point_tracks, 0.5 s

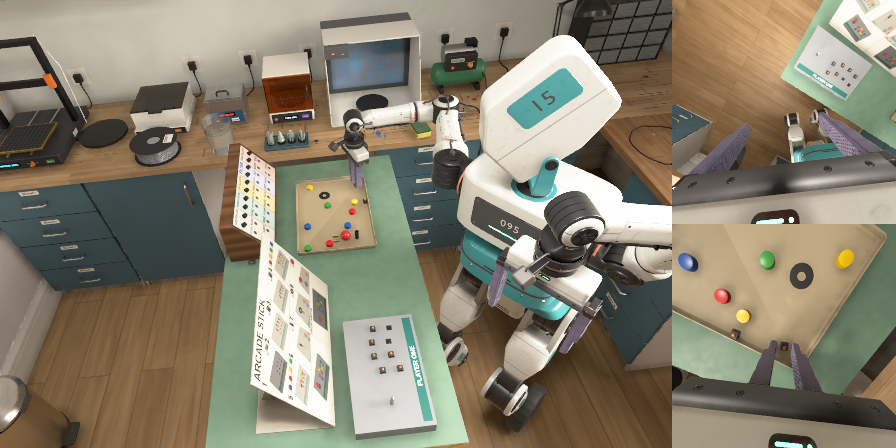R 74 -158 1682, 7 69 72, -41 -63 65, 28. L 345 172 815, 7 69 72, -70 -48 53, 128. Base. Camera 1951, -7 -69 -72
0: (353.9, 154.0, 1.596)
1: (358.1, 183.9, 1.666)
2: (352.3, 176.5, 1.697)
10: (546.0, 278.9, 0.728)
11: (491.8, 296.1, 0.854)
12: (568.5, 345.5, 0.775)
base: (0.000, 0.000, 0.000)

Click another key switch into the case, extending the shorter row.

0: (354.0, 155.5, 1.600)
1: (356.4, 183.0, 1.680)
2: (354.0, 179.9, 1.693)
10: (546.0, 278.9, 0.729)
11: (491.8, 296.1, 0.854)
12: (568.5, 345.5, 0.775)
